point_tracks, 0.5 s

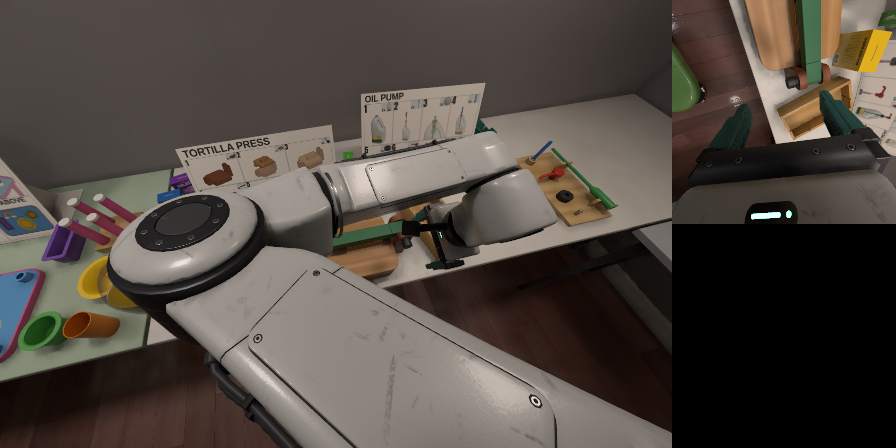R 200 39 495, -6 25 97, -22 -95 23, 94. Base. Camera 681, 0 -49 -87
0: (457.1, 228.1, 0.379)
1: (433.7, 266.1, 0.482)
2: (417.4, 216.3, 0.509)
base: (0.000, 0.000, 0.000)

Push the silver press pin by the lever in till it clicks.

done
